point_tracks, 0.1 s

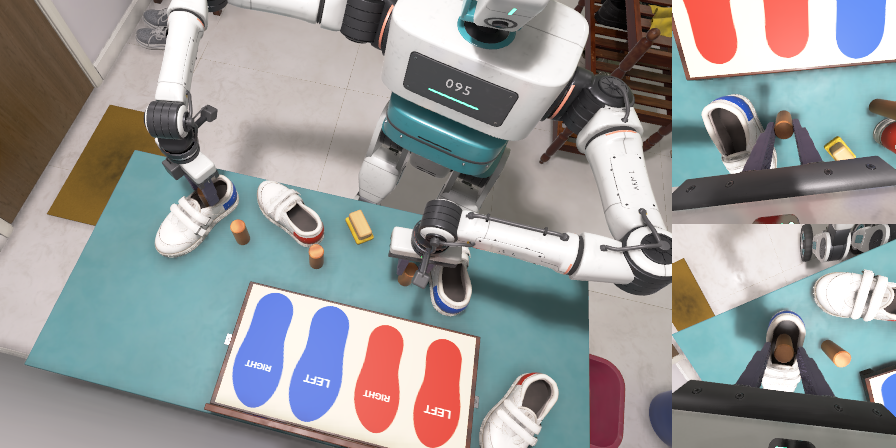R -301 -74 977, -3 41 91, 73 64 -26, 48. L 163 102 938, -3 41 91, -98 -17 4, 32. Base. Camera 961, 3 -41 -91
0: (188.9, 162.4, 0.867)
1: (193.9, 181.6, 0.986)
2: (213.2, 200.1, 0.968)
10: (421.4, 250.2, 0.829)
11: (397.6, 267.2, 0.939)
12: (421.3, 271.3, 0.937)
base: (0.000, 0.000, 0.000)

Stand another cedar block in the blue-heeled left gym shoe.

0: (188.2, 161.2, 0.863)
1: (193.3, 180.7, 0.981)
2: (212.8, 199.2, 0.964)
10: (422.1, 249.2, 0.824)
11: (400.3, 266.8, 0.934)
12: (419.6, 270.2, 0.932)
